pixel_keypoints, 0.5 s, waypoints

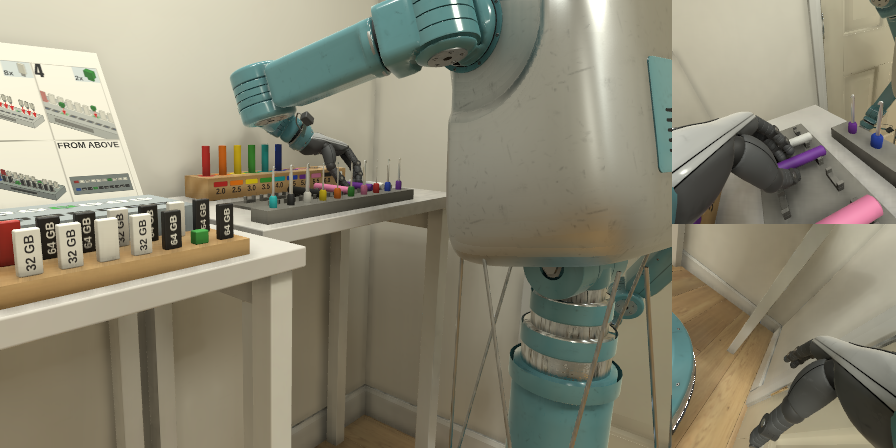R 521 327 1195, -3 98 20, -61 -17 78, 96, tips 15 -12 123, 21 106 124, 4 106 125. L 33 -95 1188, 46 89 -5, -64 30 -71, 20, tips 15 -30 124, 24 -64 125, 6 -64 125. Base. Camera 962, 2 -98 -19

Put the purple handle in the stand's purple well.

R731636500749726499702697500t500500500i500500500 L489368500509439503518435497t500495500i500506500m500505500 B500500500
